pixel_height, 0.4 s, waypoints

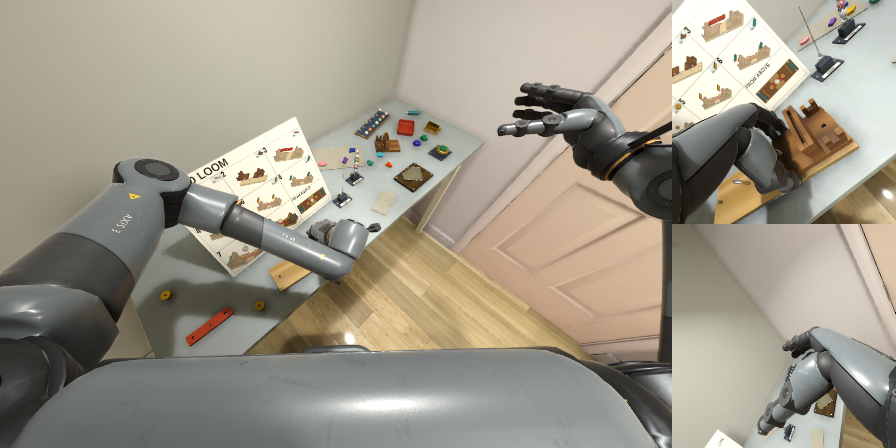R 310 213 370, -77 24 59, 60 -6 80, 96, tips 17 -13 122, 29 106 123, 6 107 125, -18 107 121. L -23 614 332, -2 100 -2, 59 0 -81, 64, tips 16 -9 124, 27 -89 125, 6 -90 125, -16 -82 121. Base. Camera 649, 0 83 55, 100 0 0

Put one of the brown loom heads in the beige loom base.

R517111437 L328245024500500500485t505463492i498522499m500516498r500500500 B500500500
